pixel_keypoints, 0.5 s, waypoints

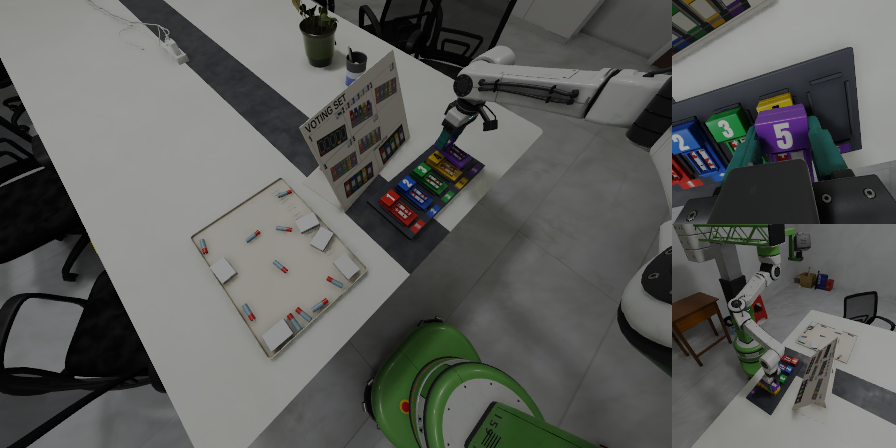R 360 -269 729, -1 42 91, 81 -53 25, 51. Base. Head -42 65. Camera 658, 0 -42 -91

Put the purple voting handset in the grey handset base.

R636329585612381575622367571 B500500500 E500499
